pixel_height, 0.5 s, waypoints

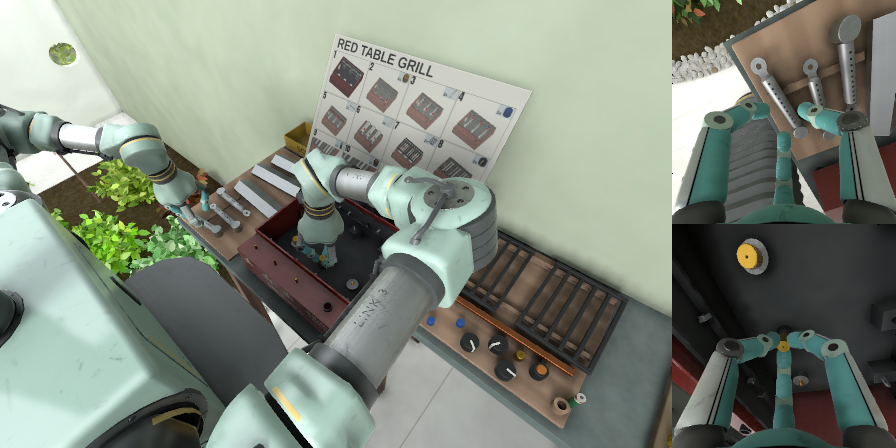R -74 634 434, -6 100 -7, 100 6 -1, 10, tips 0 -13 146, 11 6 146, -12 7 146. L -401 622 574, 7 99 10, 58 -12 81, 38, tips 0 27 147, 23 -13 146, -23 -13 146. Base. Camera 676, -5 77 64, 100 7 0

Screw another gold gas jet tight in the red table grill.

R322256042491630492490t500513493i483491489m518489488 L196214054500502500500t500500499i500500500m500500500 B500500500
